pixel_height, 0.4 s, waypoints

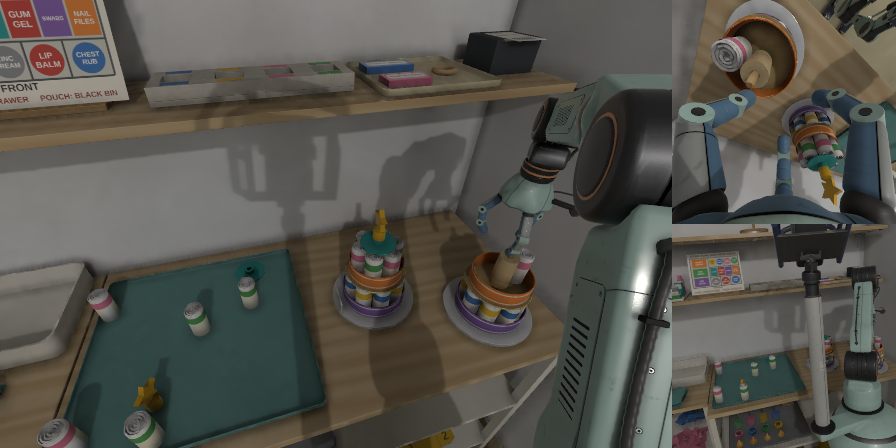R 368 448 515, -6 100 -1, -94 -6 -35, 71, tips 0 -44 146, 38 22 146, -38 22 146. Base. Camera 730, 0 63 78, 100 0 0

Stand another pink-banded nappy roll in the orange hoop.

R442259260504486499501t500499500i501500500m500501500
